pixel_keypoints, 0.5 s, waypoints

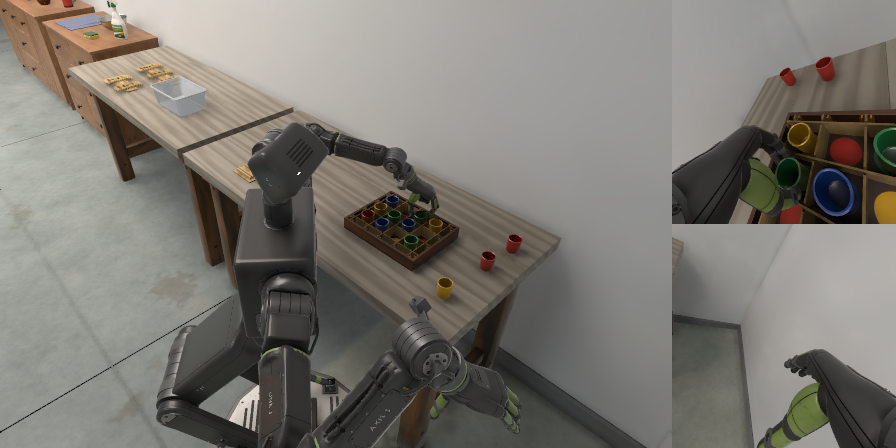R 221 310 771, 0 79 62, 100 -3 4, 96, tips 15 -12 123, 21 106 124, 4 106 125, -13 107 122, -28 104 102. L 288 -34 1578, -1 79 61, -100 -3 3, 38, tips 16 -18 125, 24 -71 126, 6 -71 126, -10 -42 57, -22 -41 53. Base. Camera 1012, 0 -79 -62

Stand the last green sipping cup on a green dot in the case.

R647713500597780500666775500 L588439500573483500594484500t500508500i500491500m500491500r500500501l501501501 B500500500
